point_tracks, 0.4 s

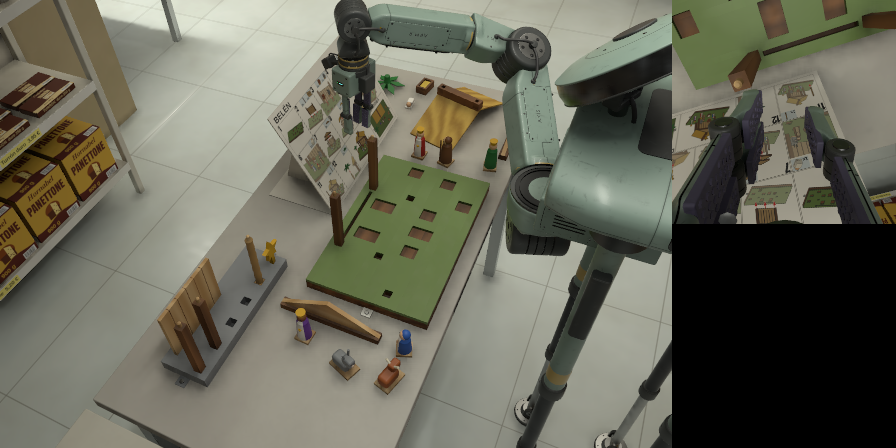R 43 -230 1388, 4 70 71, -68 54 -49, 32. Base. Camera 1142, -7 -67 -74
0: (352.9, 74.4, 1.302)
1: (361.8, 115.5, 1.401)
2: (346.4, 126.2, 1.375)
base: (0.000, 0.000, 0.000)

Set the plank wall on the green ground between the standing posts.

0: (316.2, 95.8, 1.258)
1: (328.1, 140.7, 1.348)
2: (307.0, 147.7, 1.330)
